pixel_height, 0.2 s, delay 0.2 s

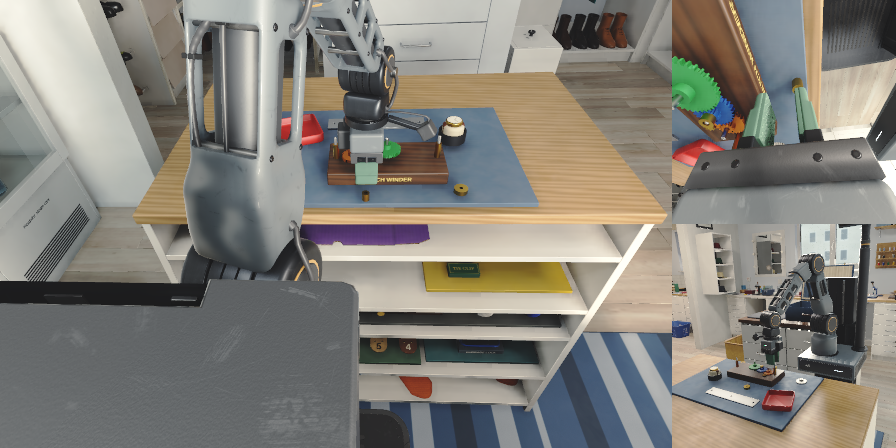R 34 441 606, 0 100 0, -5 0 -100, 26. Base. Camera 503, -3 68 73, 100 5 0

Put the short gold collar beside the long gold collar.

R368133099500500500500 B500500500
